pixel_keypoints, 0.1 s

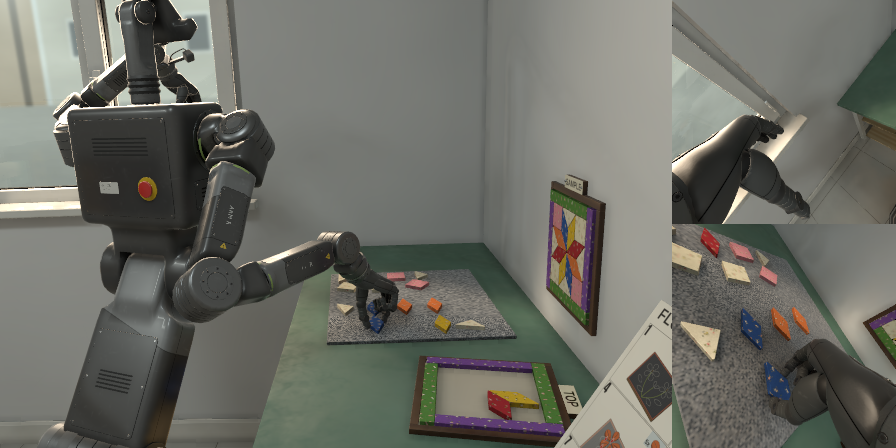R 91 218 1229, 5 97 22, 83 -16 54, 19, tips 15 23 124, 15 70 125, 6 44 71, -10 41 63, -21 40 57. L -428 -306 1581, 5 97 23, -39 23 -89, 96, tips 15 12 123, 21 -106 124, 4 -106 125, -13 -107 122, -28 -104 102. Base. Camera 527, -4 -97 -23

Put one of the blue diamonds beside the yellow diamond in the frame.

R540557490536635492547630488t500503500i500498500m500500500r500500500l500500500 L349280500 B500500500
